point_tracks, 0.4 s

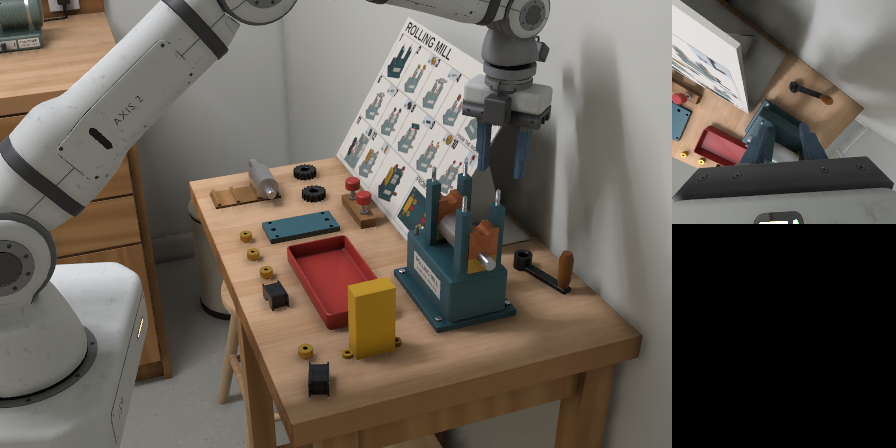R 236 -84 1185, 2 87 49, 85 24 -47, 44. Base. Camera 1551, -3 -87 -49
0: (507.4, 83.6, 1.127)
1: (479.7, 159.4, 1.200)
2: (522.0, 168.8, 1.170)
base: (0.000, 0.000, 0.000)

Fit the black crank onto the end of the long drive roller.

0: (529.0, 138.8, 1.182)
1: (501.6, 215.3, 1.236)
2: (542.3, 210.5, 1.246)
